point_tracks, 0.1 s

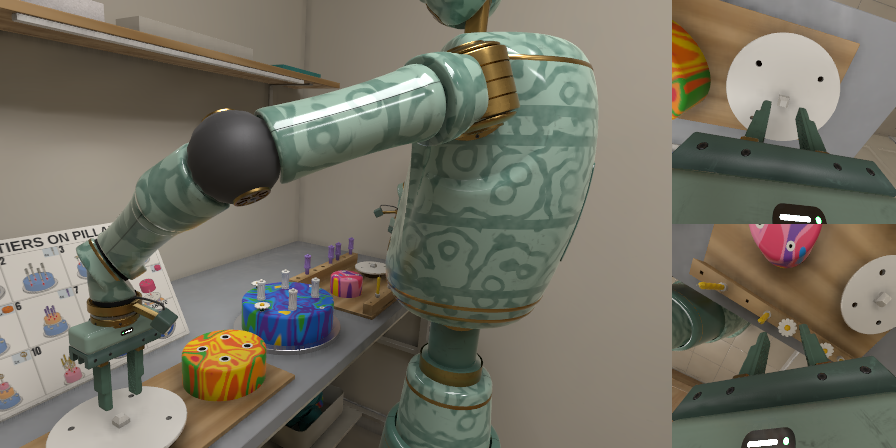R 184 109 1276, -20 97 16, -25 -21 95, 42. L -322 252 620, -6 98 21, -51 15 -85, 36. Base. Camera 1292, 6 -98 -21
0: (403.4, 220.7, 1.256)
1: (398.6, 261.4, 1.246)
2: (390.8, 255.5, 1.305)
10: (115.3, 317.1, 0.594)
11: (101.4, 401.2, 0.596)
12: (136.8, 382.6, 0.643)
base: (0.000, 0.000, 0.000)

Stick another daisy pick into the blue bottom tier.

0: (405.8, 221.8, 1.261)
1: (401.3, 262.4, 1.251)
2: (393.4, 256.5, 1.310)
10: (115.0, 317.2, 0.594)
11: (101.2, 401.3, 0.596)
12: (136.6, 382.7, 0.643)
